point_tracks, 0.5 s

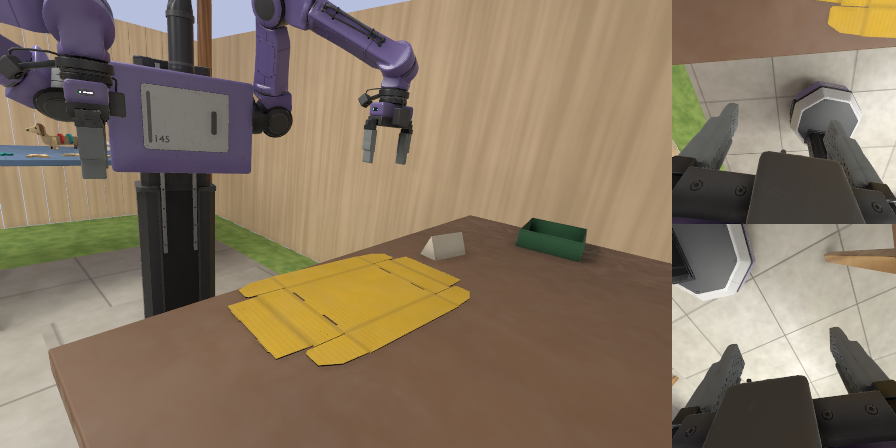R -382 -93 525, -10 96 28, 53 28 -80, 94. L 118 -158 795, -10 96 27, -84 7 -54, 94. Base. Camera 254, 10 -96 -27
0: (86.8, 83.7, 0.492)
1: (96.9, 159.9, 0.571)
2: (93.0, 170.2, 0.479)
10: (391.4, 104.9, 0.762)
11: (365.4, 156.5, 0.764)
12: (401.4, 158.3, 0.826)
base: (0.000, 0.000, 0.000)

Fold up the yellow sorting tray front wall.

0: (87.2, 83.6, 0.492)
1: (97.3, 159.8, 0.571)
2: (93.5, 170.2, 0.480)
10: (391.2, 105.0, 0.763)
11: (365.2, 156.5, 0.765)
12: (401.2, 158.4, 0.826)
base: (0.070, 0.003, 0.076)
